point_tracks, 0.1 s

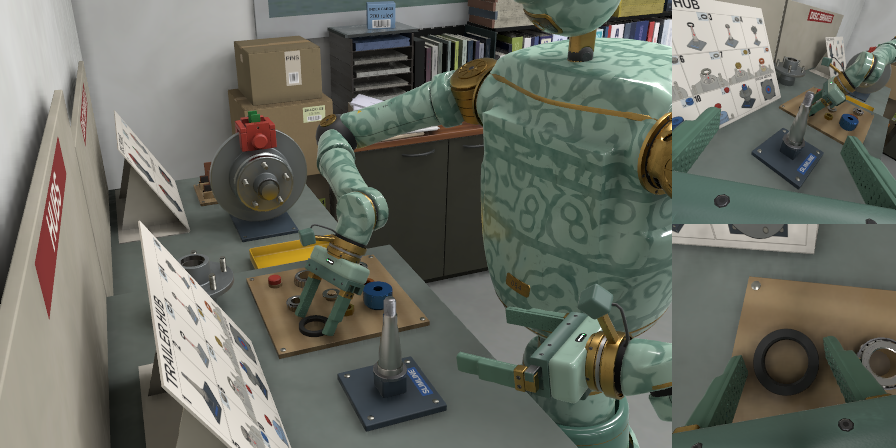R -36 171 1175, -40 92 4, -63 -30 71, 70. L 188 137 787, -75 -8 66, 64 -34 69, 110. Base. Camera 664, -4 -91 -42
0: (341.4, 257.2, 1.170)
1: (330.4, 329.5, 1.143)
2: (299.5, 308.9, 1.207)
10: (593.8, 359.1, 0.708)
11: (517.0, 313.7, 0.831)
12: (464.8, 364.4, 0.742)
base: (0.000, 0.000, 0.000)

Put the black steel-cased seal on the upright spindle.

0: (341.3, 257.3, 1.170)
1: (329.7, 329.1, 1.144)
2: (300.1, 309.4, 1.205)
10: (593.8, 359.2, 0.708)
11: (517.0, 313.7, 0.831)
12: (464.9, 364.5, 0.742)
